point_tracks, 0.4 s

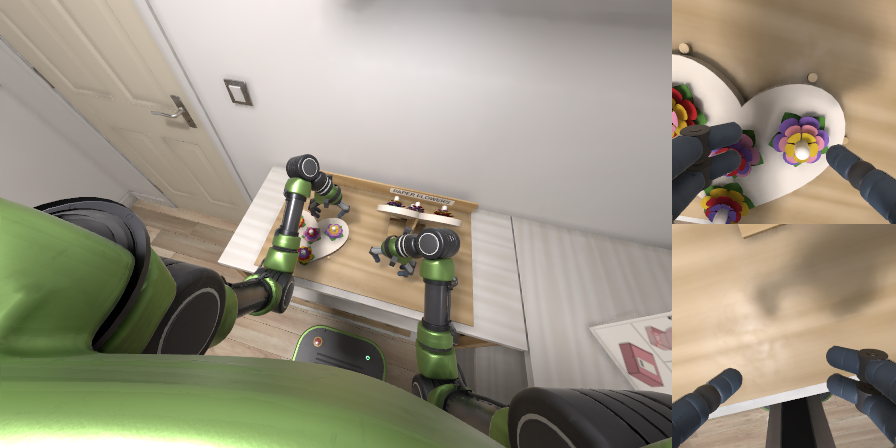R 172 133 736, 0 51 86, 90 37 -22, 62, tips 0 -40 139, 12 39 140, -12 39 140. L -26 -34 836, 0 51 86, 99 13 -7, 62, tips 0 40 139, 12 -39 140, -12 -39 140. Base. Camera 811, 0 -51 -86
0: (396.9, 248.7, 0.633)
1: (376.3, 259.0, 0.745)
2: (400.5, 269.6, 0.726)
3: (0.000, -0.040, 0.139)
4: (0.012, 0.039, 0.140)
5: (-0.012, 0.039, 0.140)
10: (327.2, 193.2, 0.733)
11: (339.1, 215.1, 0.833)
12: (317.0, 212.2, 0.839)
13: (0.000, 0.040, 0.139)
14: (0.012, -0.039, 0.140)
15: (-0.012, -0.039, 0.140)
base: (0.000, 0.000, 0.000)

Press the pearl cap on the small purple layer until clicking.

0: (396.9, 248.6, 0.633)
1: (376.3, 259.0, 0.745)
2: (400.4, 269.5, 0.727)
3: (0.000, -0.039, 0.139)
10: (341.4, 168.0, 0.772)
11: (350.8, 193.7, 0.867)
12: (330.9, 187.2, 0.884)
